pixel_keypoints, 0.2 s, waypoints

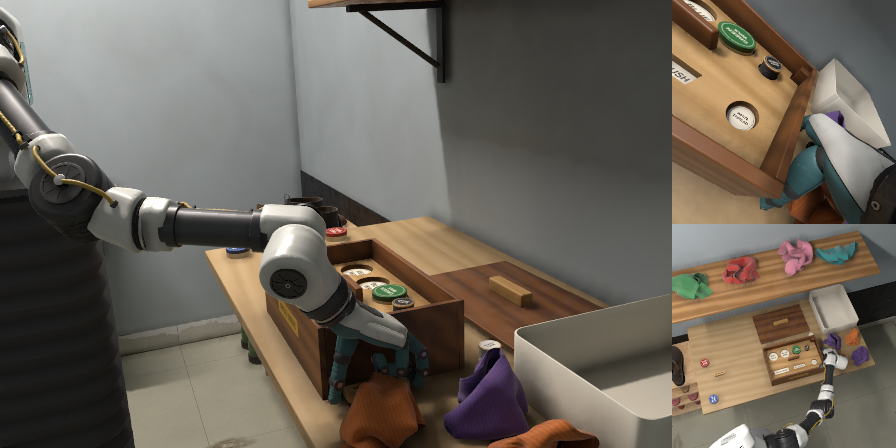R 54 216 883, 6 96 28, 93 -15 32, 96, tips 15 -12 123, 24 104 125, 7 106 125, -10 40 66, -21 39 59. Base. Camera 476, -6 -96 -27

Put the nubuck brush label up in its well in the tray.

R535615500499754500577724500t500500500i500502500m500500500r500500500l500500500
